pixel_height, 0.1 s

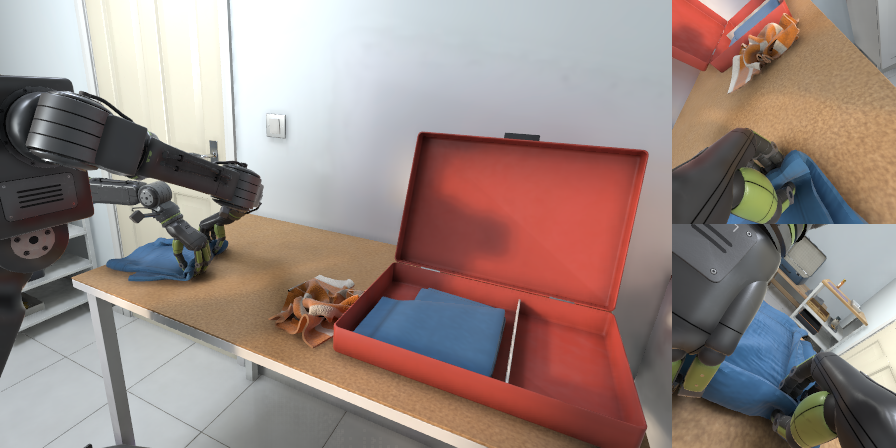R -364 480 1114, -10 99 3, -96 -10 26, 10, tips 16 37 122, 21 60 124, 4 65 123, -13 64 122, -28 64 109. L -382 484 971, -7 100 2, -98 -8 20, 6, tips 16 -42 121, 21 -62 124, 4 -64 124, -13 -62 122, -28 -64 109. Base. Camera 501, 1 33 95, 100 -4 0

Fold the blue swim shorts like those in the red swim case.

R211250014499500499499t500499501i500500500m500500501r500497500l500499500 L188271013500500501505t500506503i500501501m500501500r500504500l500502500 B500500500
